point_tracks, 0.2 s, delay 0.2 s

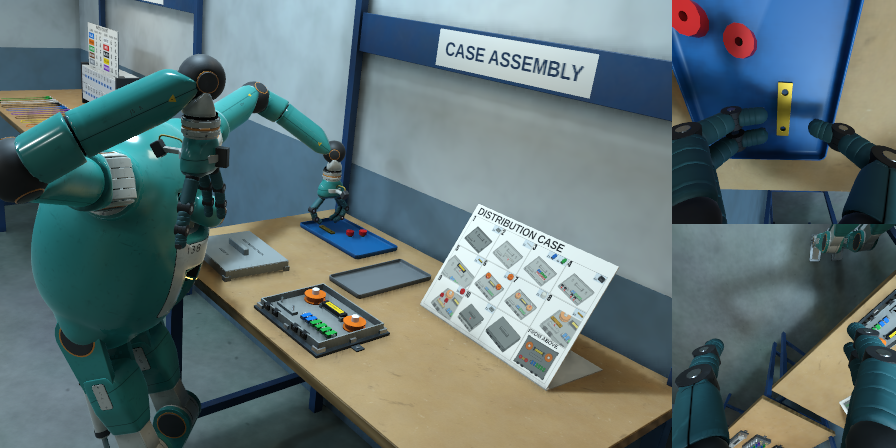R -223 -1 1100, -9 93 34, 19 -32 93, 126, tips 0 -75 146, 12 74 147, -12 74 147. L -27 -6 2181, -9 93 35, -81 14 -57, 38, tips 0 32 131, 12 -23 131, -12 -23 131. Base. Camera 780, 9 -93 -34
0: (199.4, 151.0, 1.059)
1: (180.0, 238.0, 1.032)
2: (213.9, 208.8, 1.168)
3: (0.000, -0.075, 0.146)
4: (0.012, 0.074, 0.147)
5: (-0.012, 0.074, 0.147)
10: (329.9, 186.0, 2.138)
11: (319.0, 222.5, 2.164)
12: (333.8, 220.1, 2.197)
13: (0.000, 0.032, 0.131)
14: (0.012, -0.023, 0.131)
15: (-0.012, -0.023, 0.131)
base: (0.000, 0.000, 0.000)

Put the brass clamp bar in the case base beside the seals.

0: (199.5, 150.8, 1.059)
1: (180.2, 237.8, 1.032)
2: (214.0, 208.7, 1.168)
10: (329.7, 187.5, 2.140)
11: (320.3, 223.7, 2.169)
12: (332.3, 221.7, 2.196)
13: (0.000, 0.023, 0.129)
14: (0.012, -0.020, 0.130)
15: (-0.012, -0.021, 0.131)
